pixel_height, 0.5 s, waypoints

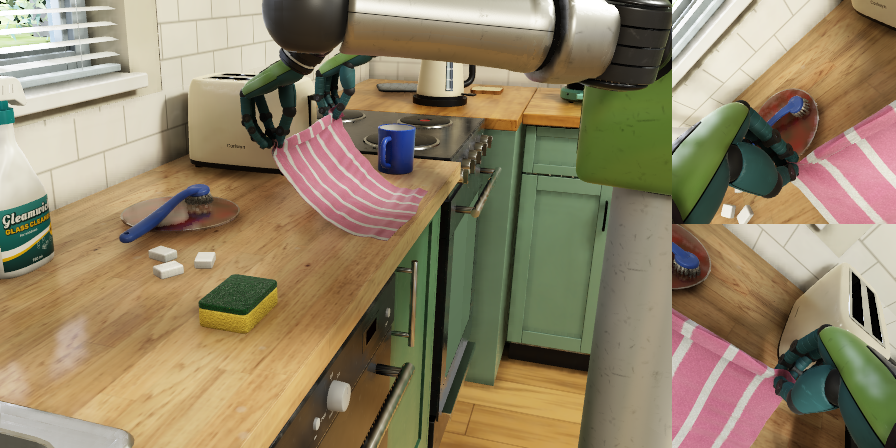R 1 245 1381, 0 100 0, -93 0 36, 0, tips 16 47 121, 21 61 125, 4 57 124, -13 56 121, -27 59 109. L -105 248 1160, 1 100 -1, 93 -1 -37, 0, tips 15 -34 124, 21 -46 124, 4 -46 124, -13 -47 122, -28 -49 109. Camera 391, 0 32 95, 100 -1 0

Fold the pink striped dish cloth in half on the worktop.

R333114144t501509496i499492498m500499499l500500500 L268140141500500500500t502479492i498511495m500504498r500499500l500500500
